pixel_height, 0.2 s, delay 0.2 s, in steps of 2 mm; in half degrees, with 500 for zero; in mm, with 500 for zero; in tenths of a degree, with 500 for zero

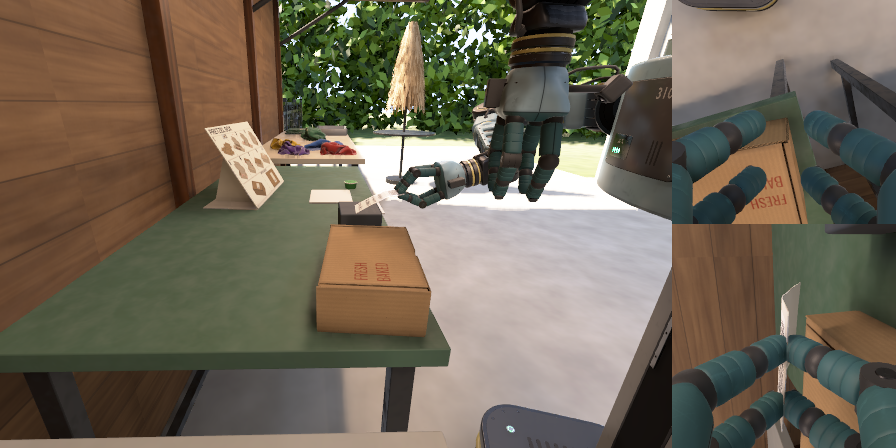R 150 181 700, -96 28 1, 28 96 -1, 0, tips 19 -3 130, 19 6 130, -19 4 130, -19 -6 130. L 225 93 397, 0 100 -1, -27 -1 -96, 20, tips 19 18 131, 19 -18 131, -19 -18 131, -19 18 131. Base. Camera 1122, 0 35 94, 100 -1 0

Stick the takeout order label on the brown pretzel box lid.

R402203473500505490500t499525484i500464472m500464470r500533475 L512184514500500500501t500500500i500500500m500500500r500500500 B500500500
